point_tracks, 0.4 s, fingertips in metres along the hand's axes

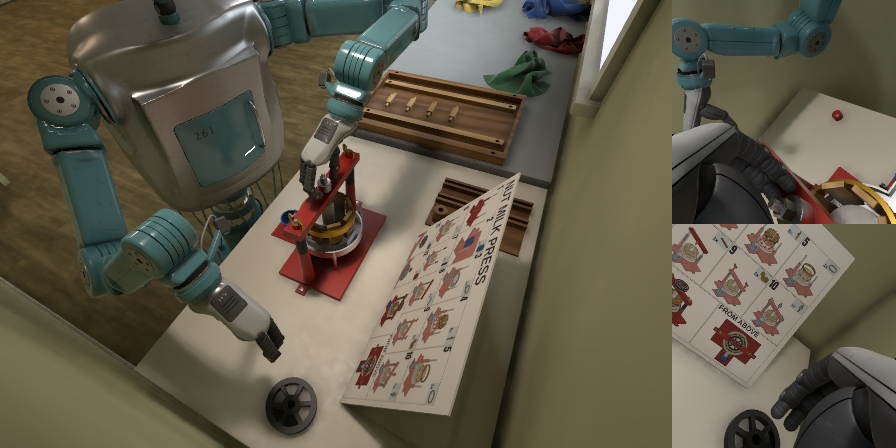R -121 183 570, 6 63 78, 79 44 -42, 33, tips 15 23 125, 21 71 125, 4 71 125. L -25 -83 700, 7 62 78, 63 -64 45, 40, tips 15 -19 124, 21 -74 126, 4 -74 125. Base. Camera 1482, -6 -63 -78
0: (239.3, 302.5, 0.477)
1: (248.5, 327.0, 0.581)
2: (271.5, 345.8, 0.558)
3 thumb: (0.015, 0.023, 0.125)
4 index: (0.021, 0.071, 0.125)
5 middle: (0.004, 0.071, 0.125)
10: (316.1, 131.6, 0.606)
11: (332.1, 172.6, 0.713)
12: (312.8, 190.2, 0.687)
13 thumb: (0.015, -0.019, 0.124)
14 index: (0.021, -0.074, 0.126)
15 middle: (0.004, -0.074, 0.125)
base: (0.000, 0.000, 0.000)

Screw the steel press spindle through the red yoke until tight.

0: (239.3, 302.6, 0.476)
1: (248.3, 327.0, 0.581)
2: (271.5, 346.0, 0.558)
3 thumb: (0.015, 0.022, 0.125)
10: (316.1, 131.2, 0.605)
11: (325.2, 170.9, 0.717)
12: (318.3, 192.1, 0.681)
